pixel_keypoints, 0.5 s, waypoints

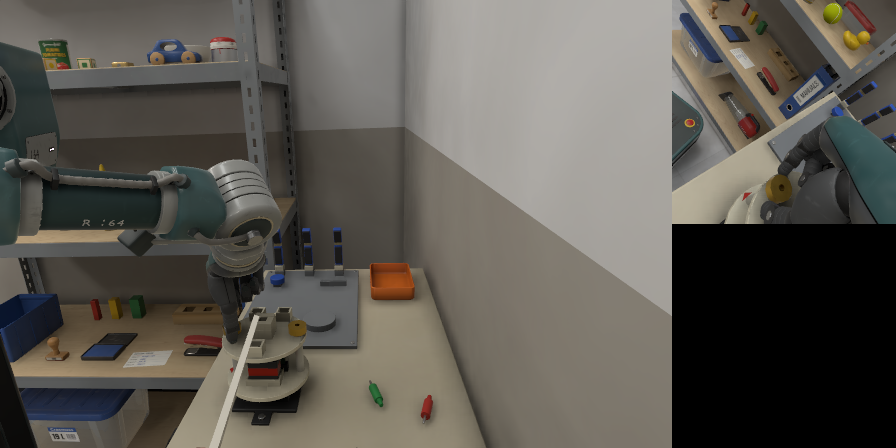R -146 139 561, 3 95 31, -37 -28 89, 16, tips 17 25 124, 15 69 125, 7 44 72, -10 41 64, -21 41 57. Base. Camera 397, -4 -95 -30

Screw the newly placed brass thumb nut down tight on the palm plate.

R385528501395653513394643488t487513499i513488498m500500500r500500500l499500499 B500500500
